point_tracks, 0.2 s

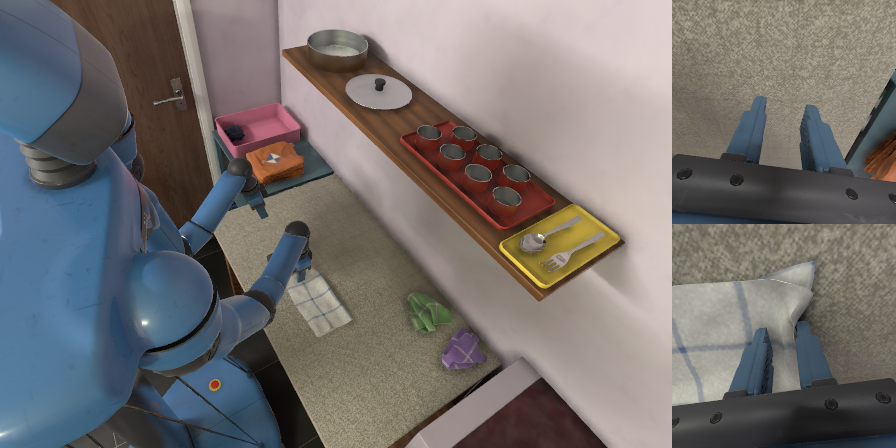R -131 178 1348, -6 68 73, -54 -64 55, 26. L -266 -48 1388, 14 55 83, -38 -74 56, 35. Base. Camera 1147, 7 -66 -75
0: (296.9, 252.6, 1.259)
1: (300.5, 278.7, 1.335)
2: (294.2, 269.3, 1.360)
10: (250.1, 188.9, 1.289)
11: (258.8, 204.1, 1.403)
12: (263.1, 215.1, 1.373)
base: (0.000, 0.000, 0.000)

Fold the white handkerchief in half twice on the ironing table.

0: (297.4, 253.3, 1.258)
1: (300.6, 278.8, 1.335)
2: (294.9, 270.5, 1.357)
10: (250.2, 189.0, 1.289)
11: (258.9, 204.2, 1.403)
12: (263.2, 215.2, 1.373)
